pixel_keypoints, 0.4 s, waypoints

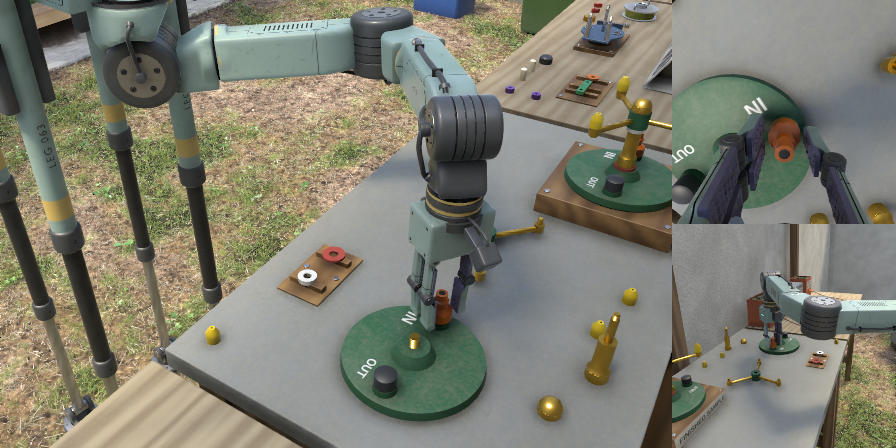R 133 100 822, 0 81 58, 92 -22 31, 38. Base. Camera 612, 0 -81 -58

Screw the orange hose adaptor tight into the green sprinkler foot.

R613501500593636486613597513 B500500500
